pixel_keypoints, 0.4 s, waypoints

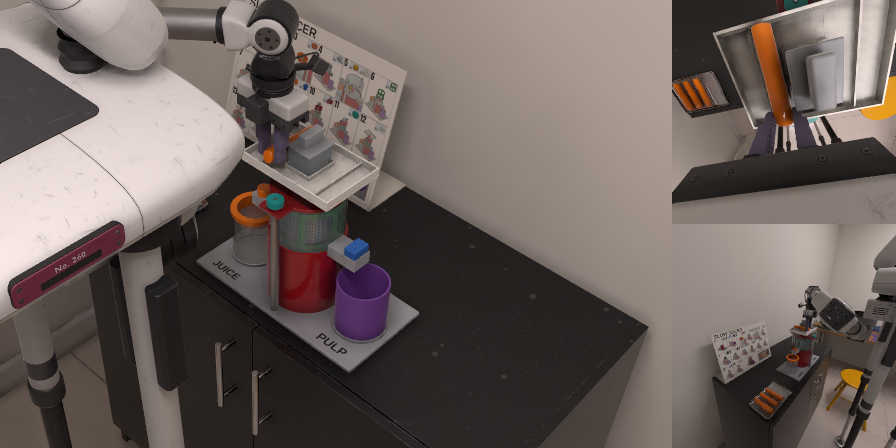R -102 -118 1571, -5 75 66, 75 47 -47, 24. Base. Camera 1267, 5 -75 -66

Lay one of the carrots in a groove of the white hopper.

R436305505427390504445406506 B499500500
